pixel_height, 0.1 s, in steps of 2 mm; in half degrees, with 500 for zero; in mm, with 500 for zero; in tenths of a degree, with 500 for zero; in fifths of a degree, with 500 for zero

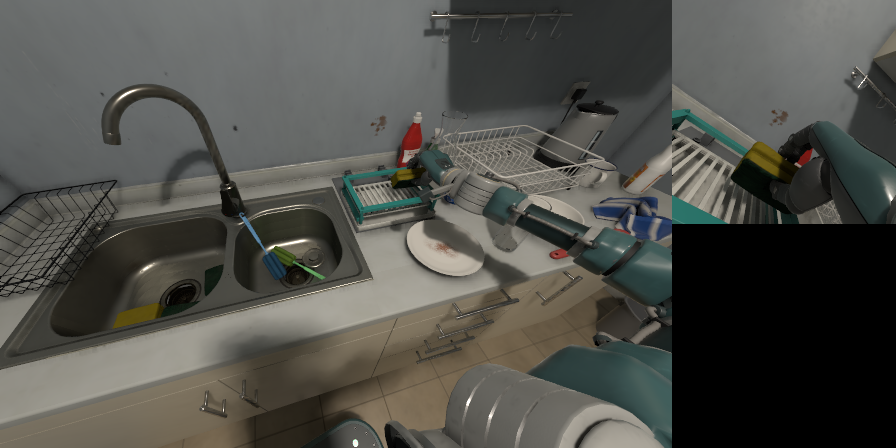R 228 356 577, -17 74 65, -19 -67 72, 17, tips 15 30 124, 23 62 125, 6 62 125, -10 43 56, -22 42 51. Base. Head -25 44. Camera 1349, 0 70 72, 100 0 0

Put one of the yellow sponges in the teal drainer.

R411179486500500500486t501511497i499494498m500496498r500500500l500500500 B500500500
